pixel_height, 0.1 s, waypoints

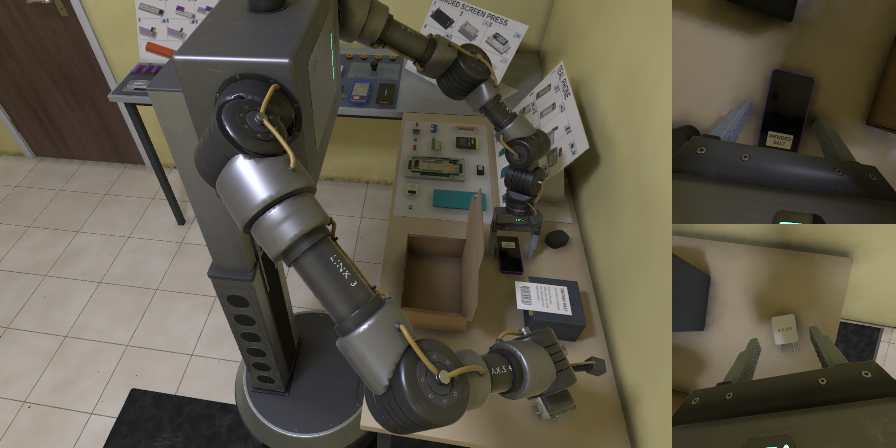R 373 908 367, 40 91 9, 21 0 -98, 69. L 409 966 774, -4 93 -35, -99 0 14, 87. Base. Camera 981, -4 73 68, 100 5 0

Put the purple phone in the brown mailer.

R552395072500500500500 L510251015500501501460 B500500500
